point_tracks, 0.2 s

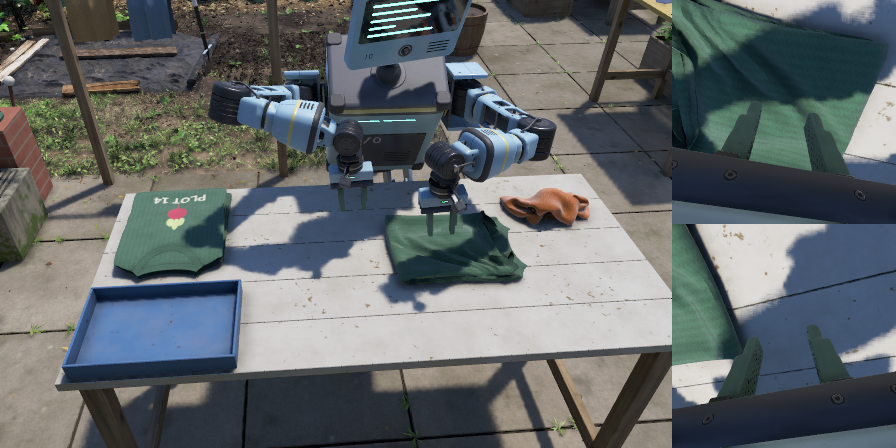R 46 -50 1484, 8 78 62, -100 10 0, 46. L 266 14 1397, 8 77 63, -100 9 1, 44. Base. Camera 1798, 0 -78 -63
0: (349.5, 166.8, 1.410)
1: (364.4, 203.2, 1.484)
2: (340.1, 205.5, 1.484)
10: (442.0, 190.3, 1.321)
11: (427.4, 229.8, 1.397)
12: (452.6, 227.5, 1.396)
base: (0.000, 0.000, 0.000)

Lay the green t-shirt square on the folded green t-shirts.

0: (354.1, 163.6, 1.431)
1: (369.8, 199.2, 1.505)
2: (345.1, 202.0, 1.507)
10: (432.7, 197.5, 1.307)
11: (419.7, 237.5, 1.382)
12: (445.2, 234.6, 1.381)
